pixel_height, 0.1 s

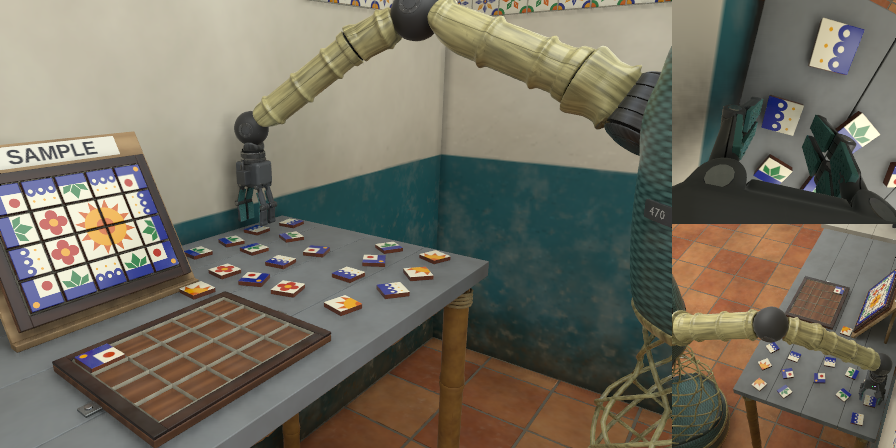R -216 365 1328, 0 100 1, 81 0 -58, 64. Base. Camera 410, 0 28 96, 100 1 0

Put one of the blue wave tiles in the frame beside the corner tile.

R256218037500499500500 B500500500
